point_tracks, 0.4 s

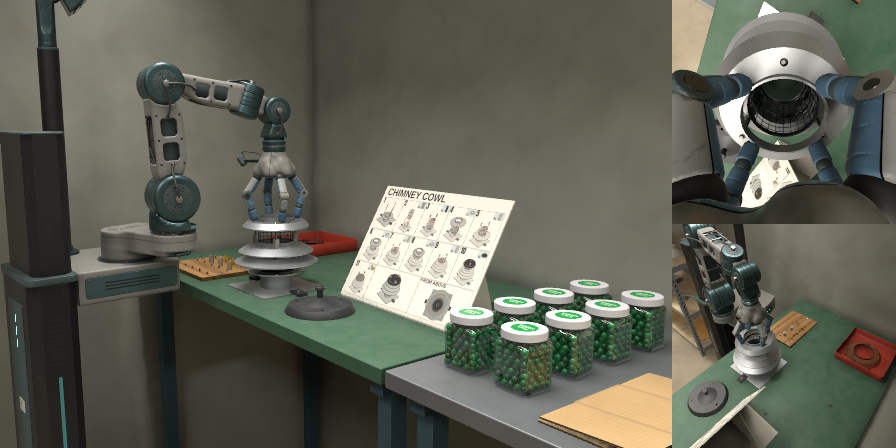R -156 -28 1803, 1 99 15, 93 -6 36, 94, tips 0 -56 157, 56 0 157, 0 57 157, -57 0 157. Base. Camera 437, -1 -99 -15
0: (273.5, 165.8, 1.784)
1: (253.0, 213.6, 1.782)
2: (295.4, 211.0, 1.823)
3: (0.000, -0.056, 0.157)
4: (0.056, 0.000, 0.157)
5: (0.000, 0.057, 0.157)
6: (-0.057, 0.000, 0.157)
base: (0.000, 0.000, 0.000)

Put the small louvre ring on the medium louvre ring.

0: (273.2, 167.0, 1.784)
1: (255.7, 214.6, 1.785)
2: (292.5, 212.4, 1.821)
3: (0.000, -0.047, 0.156)
4: (0.045, 0.000, 0.156)
5: (-0.002, 0.044, 0.156)
6: (-0.043, 0.000, 0.156)
